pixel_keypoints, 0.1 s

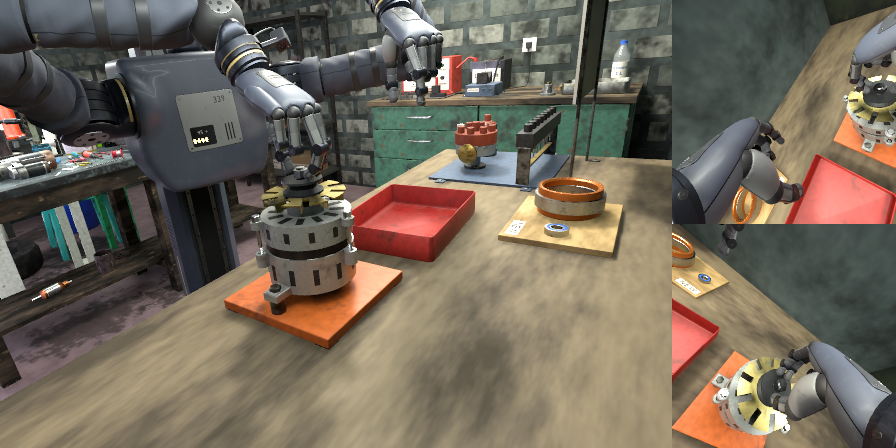R -50 -80 586, 9 92 37, 80 15 -58, 27, tips 15 26 124, 23 67 125, 7 68 126, -10 40 66, -21 39 59. L 114 -207 681, 9 92 37, -40 -31 86, 45, tips 15 -6 125, 15 -87 125, 6 -44 74, -10 -40 66, -21 -39 60. Camera 345, -9 -92 -37

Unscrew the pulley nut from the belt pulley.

R453279499458410507471418492t500500500m500500500r500501500l500500500 L567185500t500500500i500500500m500500500r500499500l501500500
